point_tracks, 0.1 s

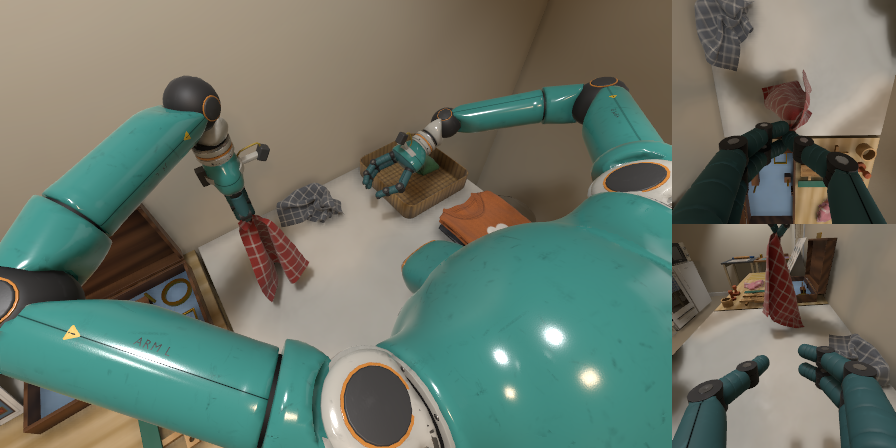R 98 -93 799, -74 67 7, -53 -64 55, 31, tips 0 -25 145, 12 23 147, -12 23 147. L -178 -21 618, 8 61 79, 47 68 -56, 0, tips 0 7 145, 12 -3 147, -12 -3 147. Base. Camera 1545, -8 -61 -79
0: (409.9, 153.7, 0.790)
1: (380.1, 192.3, 0.785)
2: (368.0, 180.6, 0.813)
3: (0.000, -0.025, 0.145)
4: (0.012, 0.023, 0.147)
5: (-0.012, 0.023, 0.147)
10: (221.8, 166.2, 0.523)
11: (245.5, 215.5, 0.612)
12: (242.3, 208.8, 0.624)
13: (0.000, 0.007, 0.145)
14: (0.012, -0.003, 0.147)
15: (-0.012, -0.003, 0.147)
base: (0.000, 0.000, 0.000)

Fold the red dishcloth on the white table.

0: (409.8, 153.9, 0.791)
1: (380.1, 192.5, 0.785)
2: (368.0, 180.8, 0.814)
3: (0.000, -0.024, 0.145)
10: (228.6, 147.9, 0.503)
11: (254.1, 200.8, 0.593)
12: (247.2, 196.2, 0.602)
13: (0.000, -0.008, 0.137)
14: (0.012, 0.010, 0.140)
15: (-0.012, 0.009, 0.140)
